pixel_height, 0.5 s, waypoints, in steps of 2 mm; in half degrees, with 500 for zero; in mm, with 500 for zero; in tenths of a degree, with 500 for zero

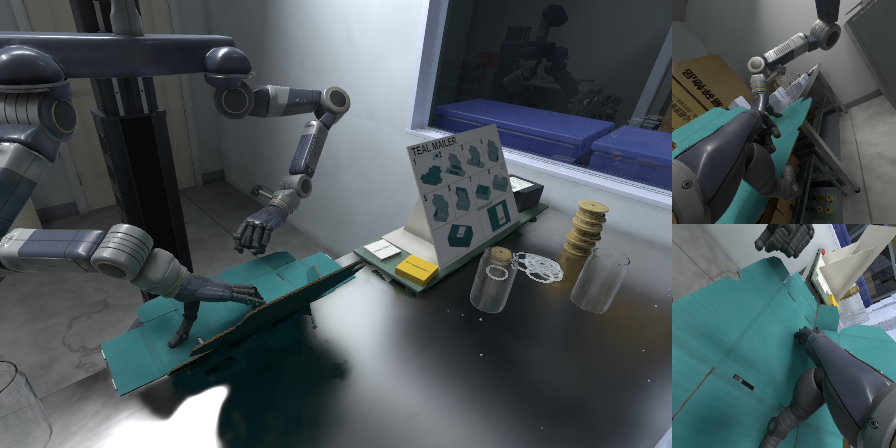R -202 529 517, 17 97 -19, 76 -1 65, 96, tips 13 -37 105, 20 132 105, 3 131 107, -13 131 105, -31 125 83. L -193 509 737, -23 83 -50, 35 55 75, 30, tips 16 -16 107, 16 -78 107, 6 -44 75, -9 -40 66, -21 -39 60. Base. Camera 1275, 2 49 87, 100 -5 0

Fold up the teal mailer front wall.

R219331368500500501500t503501502i502497502m501500501r500501500l501500500 L247270371489506505501t500500500i500500500m500500500r500500500l500500500
